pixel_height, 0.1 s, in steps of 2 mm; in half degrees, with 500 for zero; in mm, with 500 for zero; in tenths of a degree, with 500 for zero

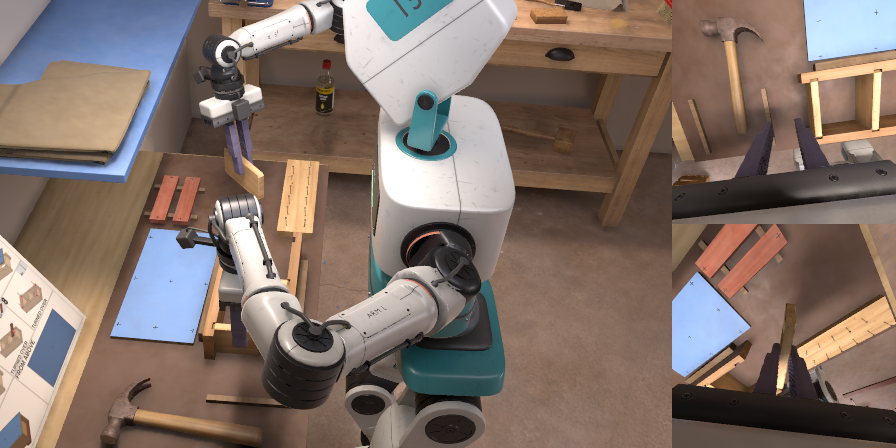R -141 981 1286, 17 97 -19, 75 0 66, 14. L -101 975 817, 0 100 0, 5 0 100, 36. Base. Camera 1974, 4 66 75, 100 -6 0

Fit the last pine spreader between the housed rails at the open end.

R246173497499483500486 L241329500500500500500 B500500500
